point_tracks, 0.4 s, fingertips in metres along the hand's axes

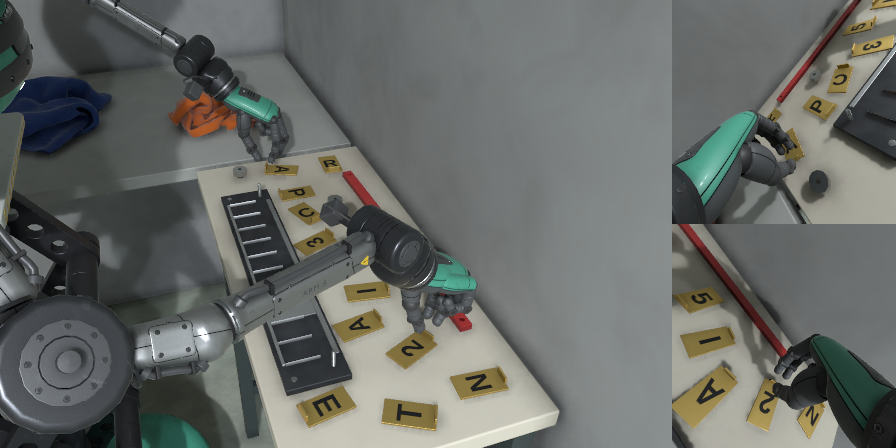R 120 126 820, 1 82 58, 74 -40 54, 11, tips 15 34 124, 24 60 126, 6 60 125, -10 41 66, -21 39 60. L -138 -134 1195, 7 83 56, -100 2 9, 12, tips 15 -33 124, 24 -60 126, 6 -60 125, -10 -40 66, -22 -39 60. Camera 608, 0 -82 -57
0: (432.5, 245.9, 0.751)
1: (417.7, 323.3, 0.812)
2: (433.2, 311.9, 0.829)
3 thumb: (0.015, 0.034, 0.124)
4 index: (0.024, 0.060, 0.126)
5 middle: (0.006, 0.060, 0.125)
6 ring: (-0.010, 0.041, 0.066)
7 little: (-0.021, 0.039, 0.060)
10: (254.9, 95.3, 1.128)
11: (255.4, 153.9, 1.197)
12: (271.8, 153.4, 1.194)
13 thumb: (0.015, -0.033, 0.124)
14 index: (0.024, -0.060, 0.126)
15 middle: (0.006, -0.060, 0.125)
16 ring: (-0.010, -0.040, 0.066)
17 little: (-0.022, -0.039, 0.060)

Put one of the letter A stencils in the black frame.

0: (432.5, 245.9, 0.751)
1: (417.5, 323.3, 0.812)
2: (433.3, 311.8, 0.829)
3 thumb: (0.015, 0.033, 0.124)
4 index: (0.024, 0.061, 0.126)
5 middle: (0.006, 0.060, 0.126)
7 little: (-0.020, 0.039, 0.060)
10: (256.7, 104.3, 1.138)
11: (257.4, 161.6, 1.208)
12: (273.6, 161.0, 1.205)
15 middle: (0.007, -0.060, 0.125)
16 ring: (-0.011, -0.040, 0.066)
17 little: (-0.020, -0.039, 0.060)
